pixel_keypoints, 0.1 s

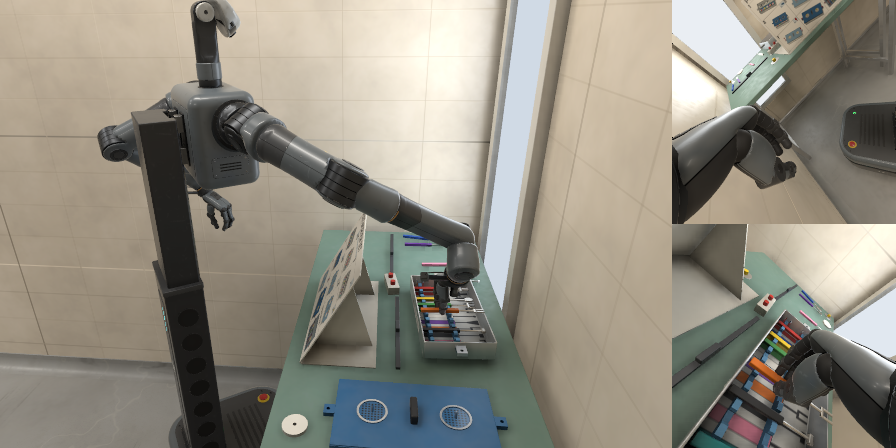R 288 226 1290, 1 92 40, 3 -40 91, 7, tips 17 35 123, 25 59 124, 6 59 124, -14 43 56. L -447 8 1837, 1 91 41, -95 -11 28, 19, tips 17 -29 123, 25 -65 124, 6 -64 124, -13 -40 67. Base. Camera 810, -1 -91 -40

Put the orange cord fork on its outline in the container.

R607570504604631506602625501t502517494i499492498m500493497r500500500 L381458500379501501390502499t501500500i500500500m500500500r500500500 B500500500
